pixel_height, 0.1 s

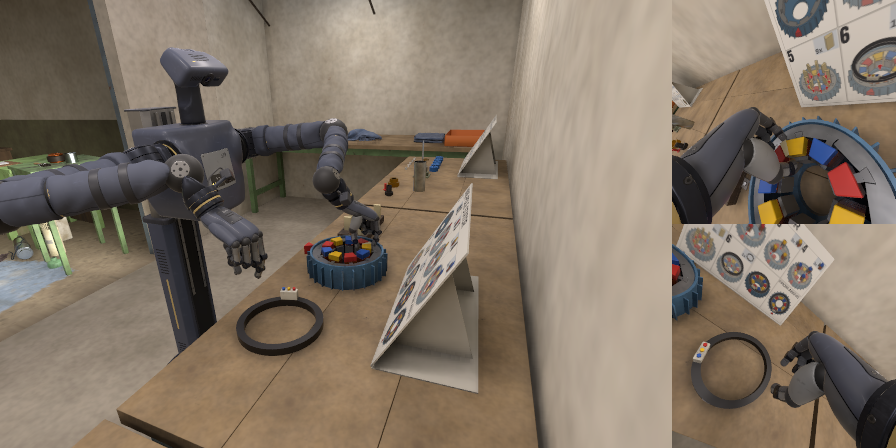R -189 338 635, 0 100 0, 93 0 -37, 18, tips 15 23 124, 15 70 126, 7 44 74, -10 41 66, -21 39 59. L 71 426 939, 0 100 0, -95 0 -30, 20, tips 14 -22 124, 15 -72 125, 7 -43 69, -10 -41 60, -22 -40 54. Base. Camera 505, -1 36 93, 100 4 0

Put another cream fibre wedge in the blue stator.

R247269167500500500499t500501500i500499500m500500500r500500499l500500499 L365242079500500500501t500500500i500500500m499499504r500500504l500501502 B500500500
